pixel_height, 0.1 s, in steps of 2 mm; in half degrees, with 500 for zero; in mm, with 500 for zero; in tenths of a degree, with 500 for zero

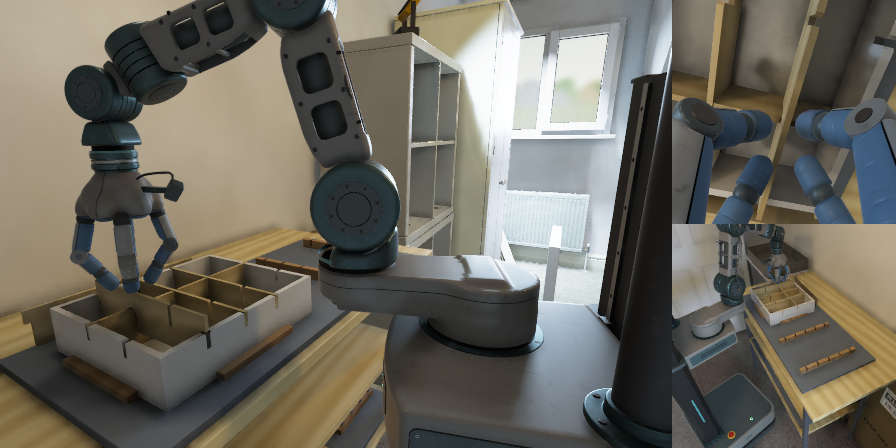R -314 204 542, 0 100 0, -88 0 -47, 32, tips 0 -25 157, 25 0 158, 0 25 157, -26 0 157. Base. Camera 1189, 0 23 97, 100 1 0

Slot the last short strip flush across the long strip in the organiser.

R130277491500456500499t500500500i501500500m500500500r500500500 B500500500
